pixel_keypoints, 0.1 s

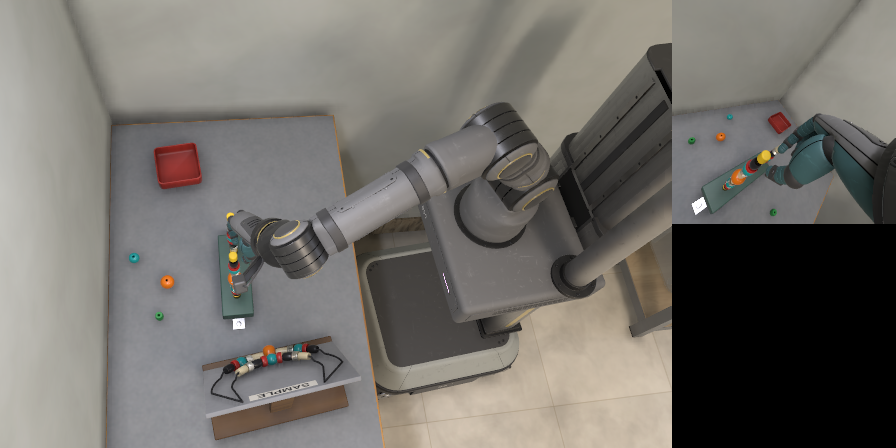R -156 40 1017, -23 47 85, -50 -81 31, 12, tips 12 22 104, 13 56 105, 5 37 62. Base. Camera 1959, 11 -42 -90

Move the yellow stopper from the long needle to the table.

R407490508404555506394528507t500499500i500501500m500500500 B500500500
